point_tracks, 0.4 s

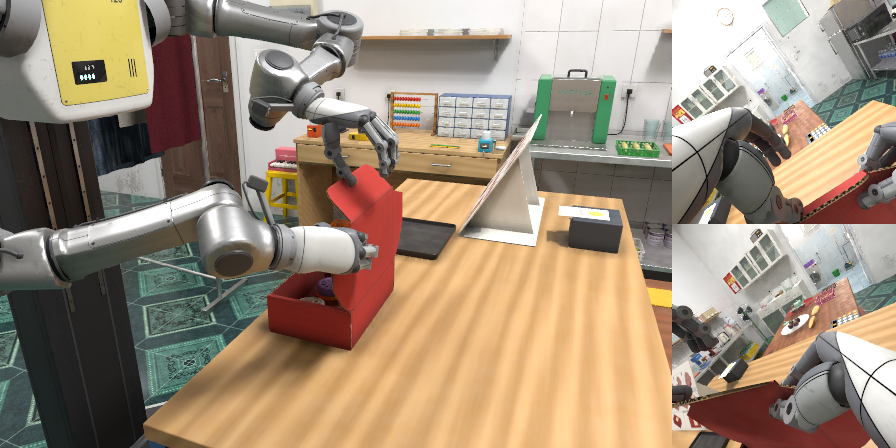R 34 27 840, 37 1 93, 92 14 -37, 0, tips 17 41 135, 19 54 135, 6 56 135, -11 56 132. L 51 -84 864, 35 92 19, -85 22 49, 48, tips 13 -19 134, 25 -83 135, 6 -84 135, -12 -85 131. Base. Camera 1366, -1 -94 -35
0: (327.8, 241.5, 0.729)
1: (350.4, 238.7, 0.844)
2: (361.9, 240.6, 0.837)
3: (0.017, 0.041, 0.135)
4: (0.019, 0.054, 0.135)
5: (0.006, 0.056, 0.135)
6: (-0.011, 0.056, 0.132)
10: (340.5, 103.5, 0.841)
11: (348.2, 177.9, 0.881)
12: (383.7, 166.9, 0.848)
13: (0.013, -0.019, 0.134)
14: (0.025, -0.083, 0.135)
15: (0.006, -0.084, 0.135)
16: (-0.012, -0.085, 0.131)
base: (0.000, 0.000, 0.000)

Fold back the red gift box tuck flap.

0: (328.4, 242.8, 0.729)
1: (350.9, 240.0, 0.844)
2: (362.4, 241.9, 0.837)
3: (0.018, 0.070, 0.122)
4: (0.021, 0.039, 0.128)
5: (0.006, 0.053, 0.133)
6: (-0.011, 0.049, 0.129)
10: (351.3, 113.2, 0.840)
11: (343.3, 186.2, 0.890)
12: (385.0, 182.6, 0.856)
13: (0.013, -0.011, 0.134)
